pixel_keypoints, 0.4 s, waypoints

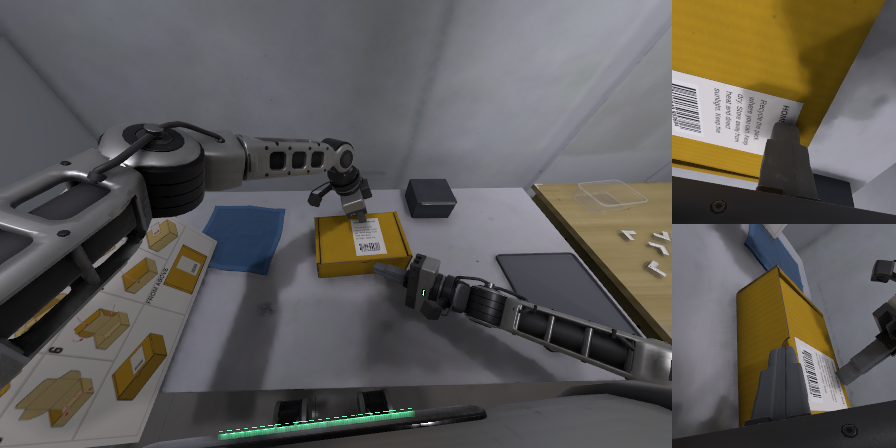R 100 103 518, -82 -22 52, -4 -89 -45, 0. L 70 -17 605, 34 57 74, -10 -76 64, 0. Base. Head -5 50. Camera 545, 0 -64 -77

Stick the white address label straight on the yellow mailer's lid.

R592593541540568534540559534 L512451482524491489526503480 B500500500 E500499
